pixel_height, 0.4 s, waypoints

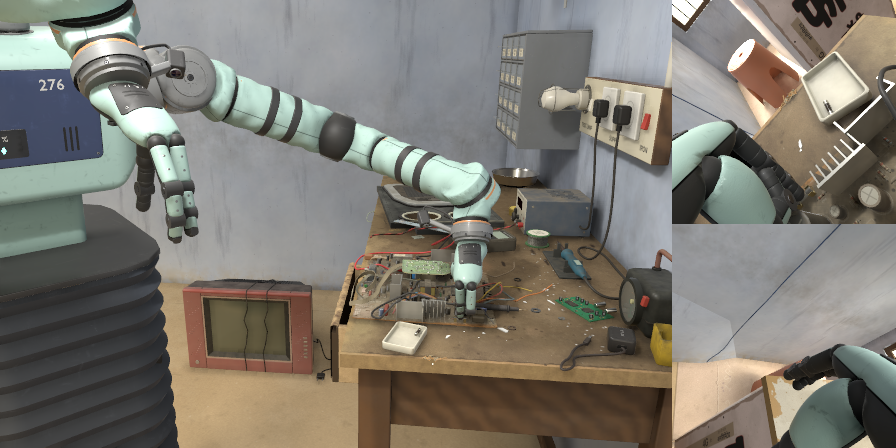R -154 134 471, 0 100 0, 61 0 -79, 81, tips 13 -10 103, 18 89 104, 3 90 105. L 198 402 809, 2 100 9, 13 -9 99, 0, tips 17 -37 67, 15 -39 104, 5 -37 62. Camera 422, 0 30 96, 100 1 0

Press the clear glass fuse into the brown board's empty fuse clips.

R164212288500500500500 L460317011500500500500t501500500i498488503m500500500
